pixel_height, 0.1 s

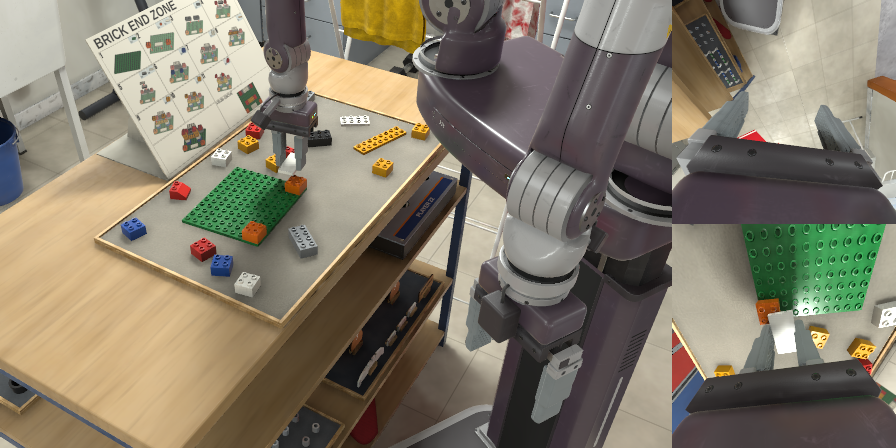R -78 767 1155, 0 100 0, -94 0 34, 31. L 185 572 479, 0 100 0, 49 0 -87, 94. Base. Camera 832, 1 62 78, 100 -1 0

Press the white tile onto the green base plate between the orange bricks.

R280175064500506500491 L510370259500500500500
